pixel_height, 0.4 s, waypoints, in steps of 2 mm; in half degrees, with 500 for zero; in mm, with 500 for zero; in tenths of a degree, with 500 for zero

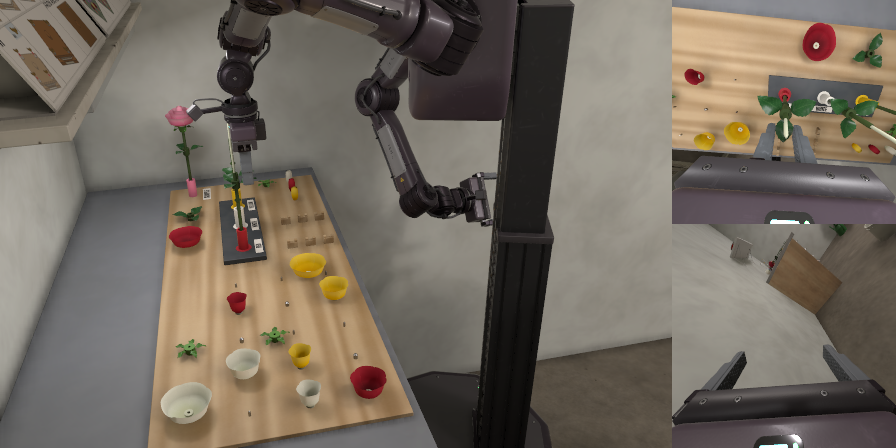R 422 719 1494, 90 18 40, 12 79 -60, 110. L -199 487 1159, 0 100 0, -20 0 98, 24. Base. Camera 1552, -2 46 89, 100 4 0

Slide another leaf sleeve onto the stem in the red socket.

R503197416500501501500 L248186520500499500493 B500500500
